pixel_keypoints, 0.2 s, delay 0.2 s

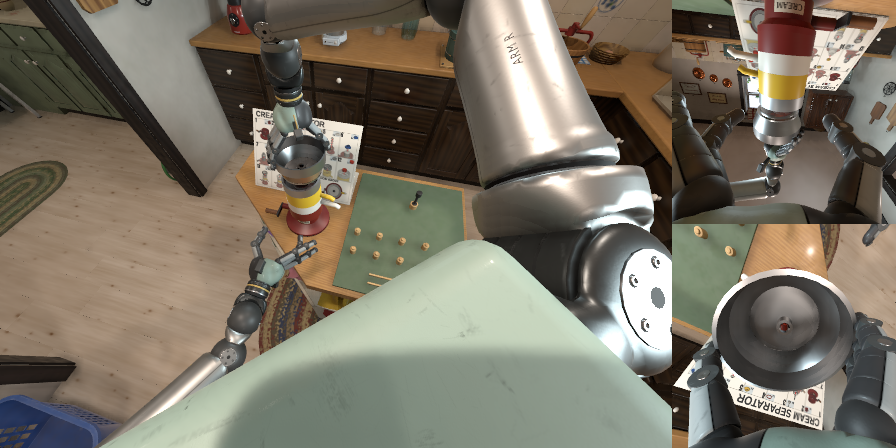R -102 -197 623, 1 54 84, -94 29 -18, 126, tips 0 -82 141, 23 78 144, 0 82 142, -23 79 143. L -158 34 655, 25 -82 52, -97 -21 14, 93, tips 0 56 145, 23 -102 129, 0 -54 146, -23 -103 129. Base. Head -29 57. Camera 740, 0 -54 -84

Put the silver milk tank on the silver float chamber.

R452331498484384499434402498t500525509i500488504m500483507r500490504 L428573499429510499462522501t500500500i500500500m500499500r500500500 B500500500
